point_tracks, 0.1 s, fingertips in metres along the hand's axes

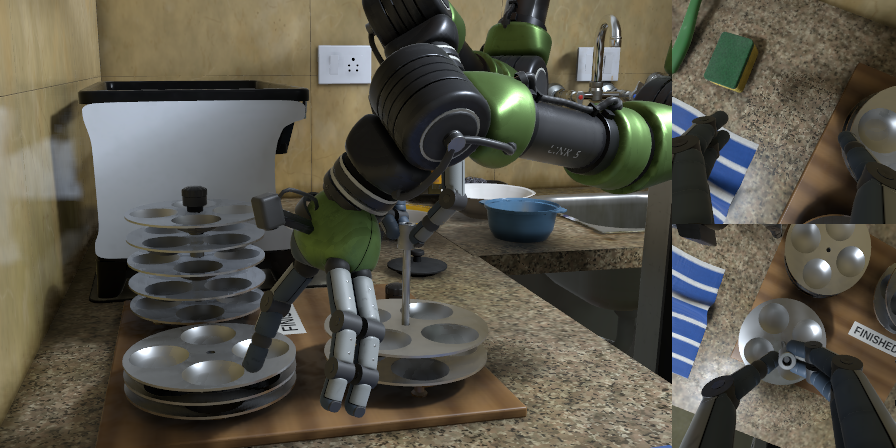R 75 5 754, -21 97 10, -67 -22 71, 6, tips 0 -12 144, 12 11 146, -12 12 146. L -31 119 597, -28 95 -14, -57 -5 82, 120, tips 0 69 145, 12 -68 147, -12 -68 147. Camera 1188, 0 -98 -22
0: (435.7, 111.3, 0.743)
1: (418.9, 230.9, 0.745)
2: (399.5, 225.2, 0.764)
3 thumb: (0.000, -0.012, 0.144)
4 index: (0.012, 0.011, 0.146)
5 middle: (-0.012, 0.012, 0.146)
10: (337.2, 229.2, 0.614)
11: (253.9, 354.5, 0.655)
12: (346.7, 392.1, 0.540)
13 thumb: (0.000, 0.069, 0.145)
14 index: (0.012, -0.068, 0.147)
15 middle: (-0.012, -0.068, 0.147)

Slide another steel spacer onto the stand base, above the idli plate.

0: (434.8, 151.8, 0.752)
1: (415.8, 269.0, 0.757)
2: (401.3, 264.0, 0.771)
3 thumb: (0.000, -0.004, 0.141)
4 index: (0.012, 0.003, 0.143)
5 middle: (-0.012, 0.004, 0.143)
10: (337.0, 229.1, 0.614)
11: (253.6, 354.4, 0.655)
12: (346.8, 392.0, 0.540)
